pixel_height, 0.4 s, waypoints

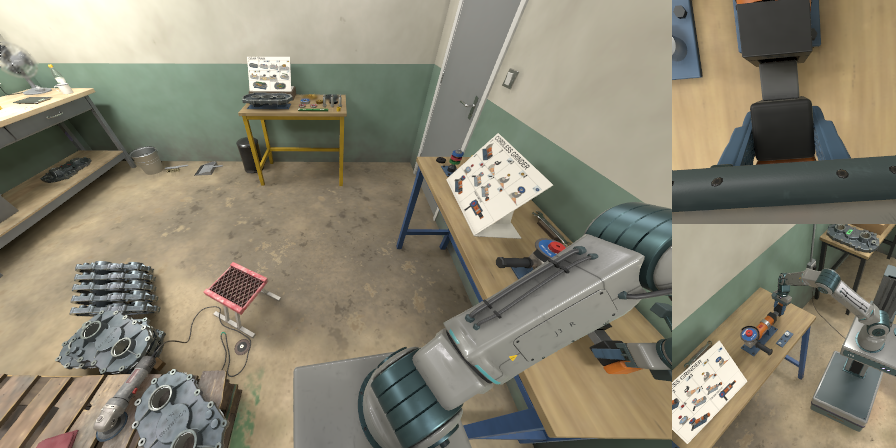R 689 632 182, 2 95 32, 100 -1 -1, 46. Base. Camera 703, 0 70 72, 100 0 0

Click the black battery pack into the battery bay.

R607348072499501500490 B500500500
